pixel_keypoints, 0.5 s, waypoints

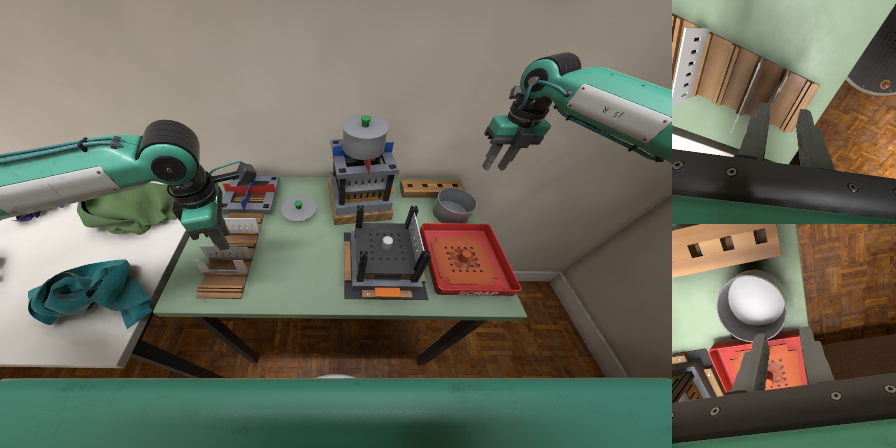R 413 -154 636, 0 63 77, 100 1 -1, 30. L -237 29 515, 0 64 77, 26 75 -62, 26. Base. Head 0 50. Camera 576, 0 -64 -77

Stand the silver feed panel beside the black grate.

R684344499 L325485578351551564358526563 B500500500
